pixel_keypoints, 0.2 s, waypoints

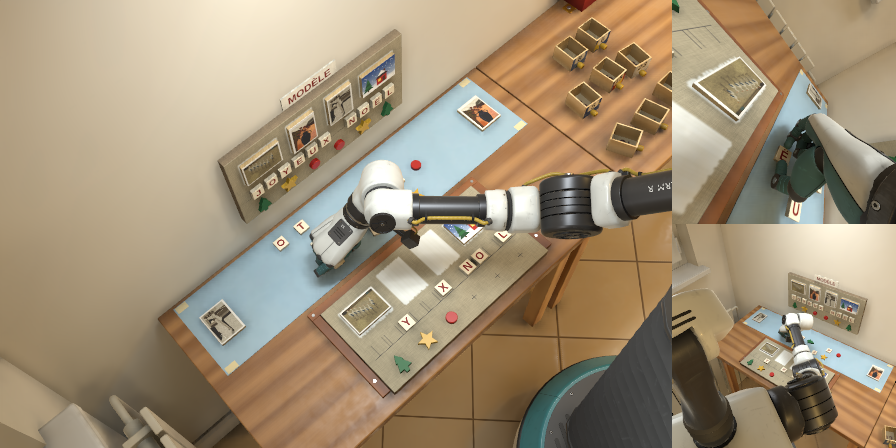R 0 72 1434, -5 33 94, -75 61 -25, 10, tips 18 29 106, 18 64 108, 7 44 71, -10 40 63, -21 39 56. Base. Camera 1298, -8 -47 -88

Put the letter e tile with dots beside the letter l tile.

R506519488507542488498551490t500506498i501494498m500500498r500500498l501501499 B500500500
